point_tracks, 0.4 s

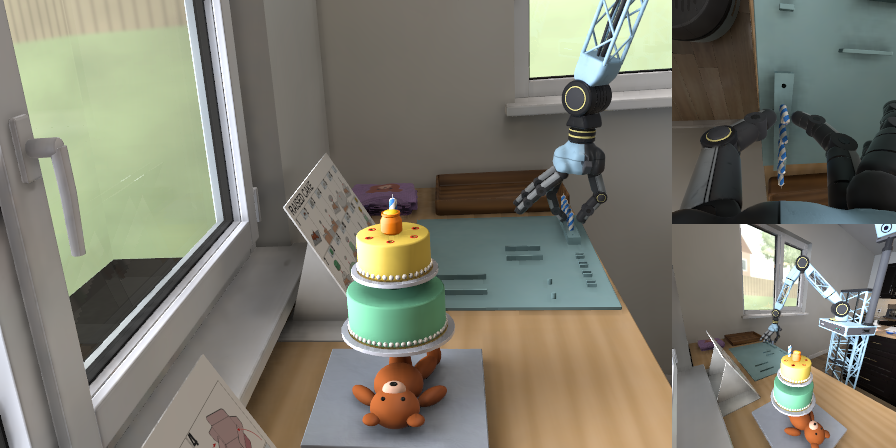R 563 -25 1695, -1 94 33, -99 -6 16, 20, tips 0 -22 176, 30 124 157, 0 20 178, -30 124 157. Camera 1398, -9 -95 -31
0: (577.4, 163.5, 1.655)
1: (580.0, 212.9, 1.692)
2: (562.8, 211.9, 1.698)
3: (0.000, -0.022, 0.176)
4: (0.030, 0.124, 0.157)
5: (0.000, 0.020, 0.178)
6: (-0.030, 0.124, 0.157)

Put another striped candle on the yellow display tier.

0: (577.4, 163.5, 1.655)
1: (577.8, 212.8, 1.693)
2: (565.1, 212.1, 1.697)
3: (0.000, -0.017, 0.176)
5: (0.000, 0.014, 0.178)
